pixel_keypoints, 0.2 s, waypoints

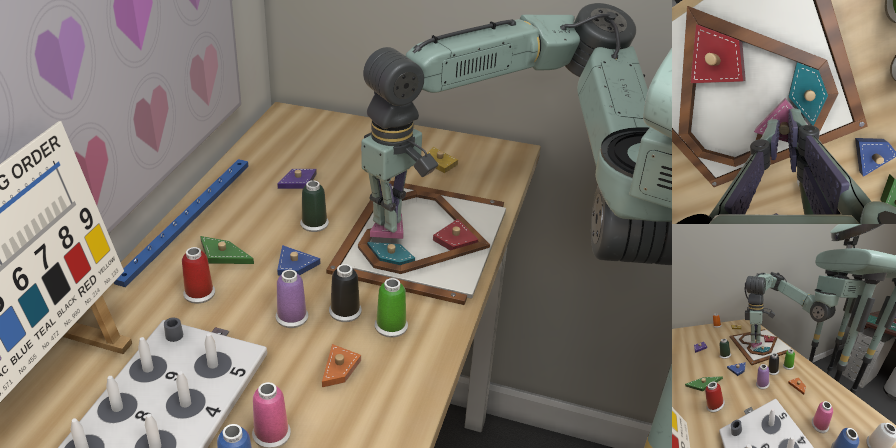R 88 -14 1346, 2 81 58, -74 40 -54, 10. Base. Camera 829, -2 -82 -58

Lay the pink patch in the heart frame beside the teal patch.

R554393502557485500548492504 B500500500
